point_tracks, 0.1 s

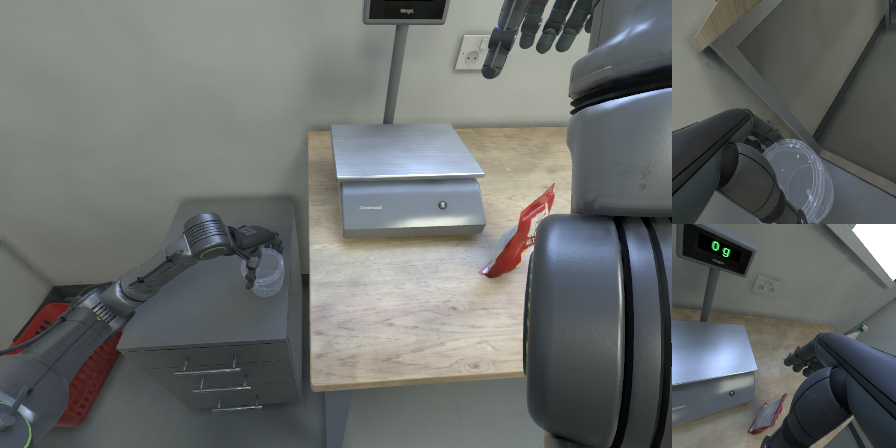R 200 -194 332, -2 71 71, 66 -53 54, 114, tips 18 -13 147, 25 124 148, 5 125 149, -15 125 145, -33 123 122. L -194 112 819, -2 70 71, -44 63 -64, 110, tips 18 11 148, 25 -117 149, 5 -118 149, -15 -113 145, -33 -112 128. Camera 756, 2 -70 -71
0: (581.3, -117.2, 0.247)
1: (493.7, 61.2, 0.296)
2: (534.4, 35.3, 0.368)
3: (0.018, -0.013, 0.147)
4: (0.025, 0.124, 0.148)
5: (0.005, 0.125, 0.149)
6: (-0.015, 0.125, 0.145)
7: (-0.033, 0.123, 0.122)
10: (256.6, 234.3, 0.734)
11: (248.8, 282.4, 0.778)
12: (277.2, 247.8, 0.861)
13: (0.018, 0.011, 0.148)
14: (0.025, -0.117, 0.149)
15: (0.005, -0.118, 0.149)
16: (-0.015, -0.113, 0.145)
17: (-0.033, -0.112, 0.128)

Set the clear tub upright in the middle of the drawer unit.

0: (581.3, -117.0, 0.247)
1: (493.6, 61.3, 0.296)
2: (534.4, 35.4, 0.368)
10: (255.9, 232.0, 0.730)
11: (250.1, 278.2, 0.778)
12: (275.2, 247.7, 0.852)
13: (0.017, -0.003, 0.151)
14: (0.025, -0.111, 0.150)
15: (0.005, -0.114, 0.150)
16: (-0.015, -0.112, 0.145)
17: (-0.033, -0.114, 0.127)
